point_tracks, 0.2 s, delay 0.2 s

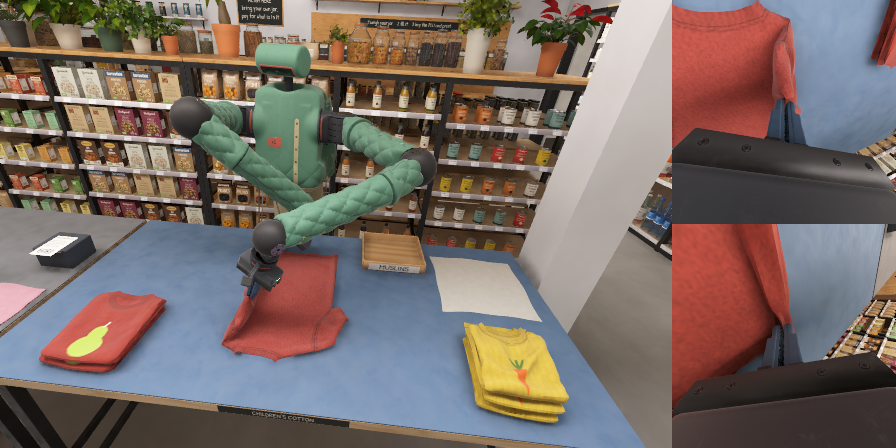R -214 94 1207, -74 55 39, -67 -68 -30, 4. L -230 188 868, -36 74 56, -82 -54 19, 2. Base. Camera 711, 5 -87 -49
0: (300.7, 230.4, 1.161)
1: (281.0, 249.6, 1.211)
2: (276.6, 245.5, 1.204)
10: (261.3, 261.9, 0.801)
11: (248.2, 289.0, 0.870)
12: (254.4, 293.8, 0.866)
base: (0.000, 0.000, 0.000)

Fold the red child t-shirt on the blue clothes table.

0: (300.7, 230.4, 1.161)
1: (281.3, 249.8, 1.211)
2: (276.3, 245.3, 1.203)
10: (279.7, 279.1, 0.810)
11: (262.9, 300.4, 0.884)
12: (267.6, 305.7, 0.880)
